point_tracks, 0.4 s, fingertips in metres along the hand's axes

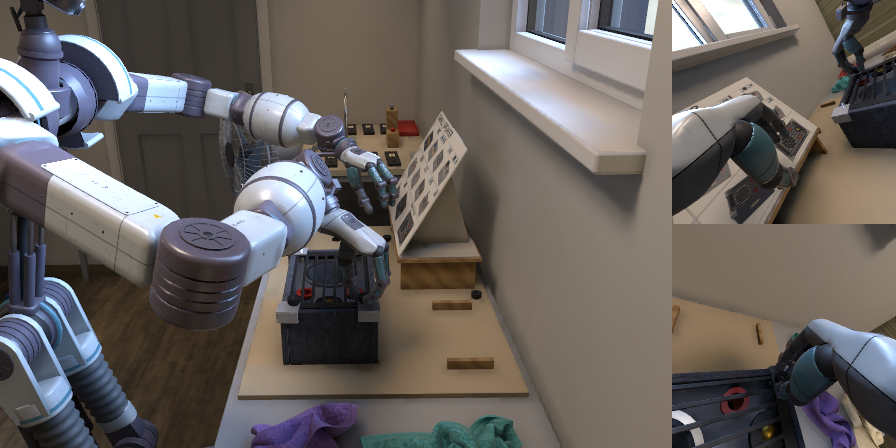R 55 132 1241, 5 95 30, 82 13 -56, 16, tips 20 36 153, 34 73 155, 9 72 155. L 107 -53 1642, 34 94 -1, -56 21 80, 58, tips 22 -18 153, 34 -97 155, 9 -97 155. Base. Camera 1588, -3 -93 -37
0: (361.4, 232.2, 1.206)
1: (355.9, 289.2, 1.251)
2: (371.3, 292.7, 1.231)
3 thumb: (0.020, 0.036, 0.153)
4 index: (0.034, 0.073, 0.155)
5 middle: (0.009, 0.072, 0.155)
10: (360.9, 158.5, 1.643)
11: (367.5, 205.9, 1.673)
12: (386.2, 198.8, 1.610)
13 thumb: (0.022, -0.018, 0.153)
14 index: (0.034, -0.097, 0.155)
15 middle: (0.009, -0.097, 0.155)
base: (0.000, 0.000, 0.000)

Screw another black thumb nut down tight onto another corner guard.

0: (359.5, 230.0, 1.200)
1: (353.5, 285.6, 1.252)
2: (371.7, 289.5, 1.231)
3 thumb: (0.020, 0.033, 0.153)
4 index: (0.034, 0.077, 0.155)
5 middle: (0.009, 0.077, 0.155)
10: (361.0, 158.6, 1.643)
11: (367.6, 206.0, 1.674)
12: (386.2, 198.9, 1.611)
13 thumb: (0.021, -0.018, 0.153)
